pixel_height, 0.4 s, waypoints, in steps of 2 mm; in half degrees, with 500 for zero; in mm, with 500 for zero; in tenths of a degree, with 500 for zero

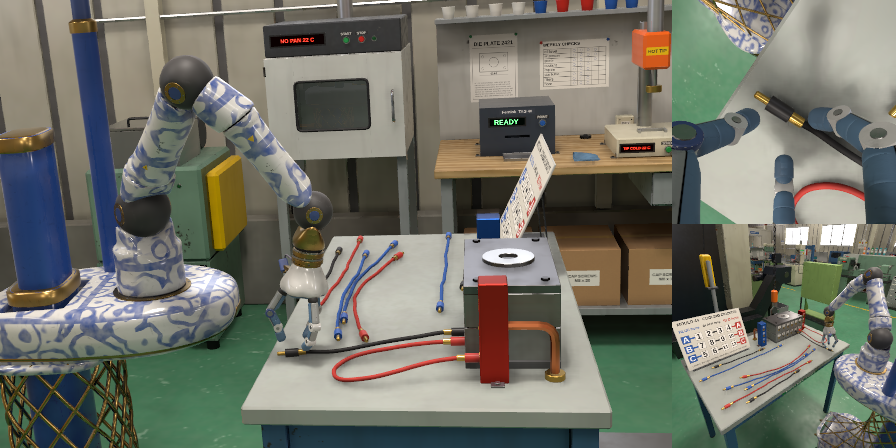R -114 641 1593, -18 98 0, 98 18 0, 47, tips 0 -32 146, 28 16 147, -28 16 147. Base. Camera 1525, -2 26 97, 100 6 0

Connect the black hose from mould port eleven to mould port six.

R297346430500499500501i501501500m500500500 B500500500
